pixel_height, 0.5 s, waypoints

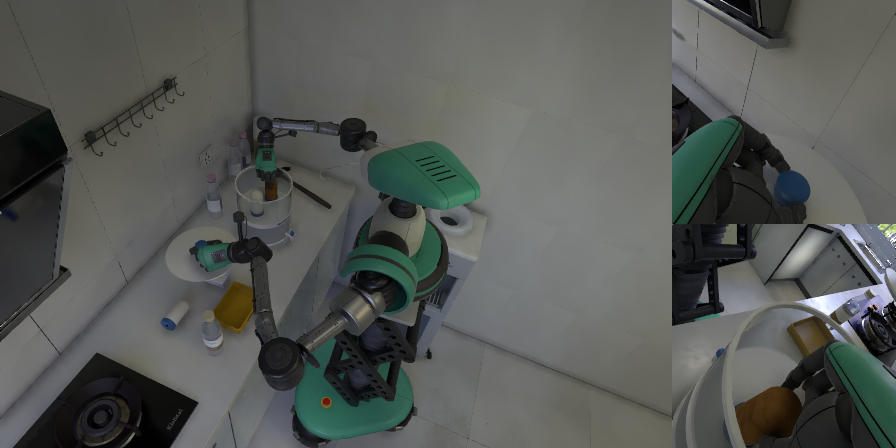R -133 1127 1253, 0 100 -1, 14 -1 -99, 27, tips 15 17 124, 15 73 125, 6 45 62, -10 43 56, -22 42 51. L -292 1020 829, -45 58 68, 83 1 55, 17, tips 15 -25 124, 15 -69 126, 6 -45 63, -10 -43 56, -22 -42 51. Base. Camera 1366, 8 73 68, 99 -11 0

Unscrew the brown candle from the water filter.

R270182239500403500485t501521496i503478495m500499501r500500500l501499501 L201245346500500500485t501483496i502517495m500500500r500500500l501500500 B500500500
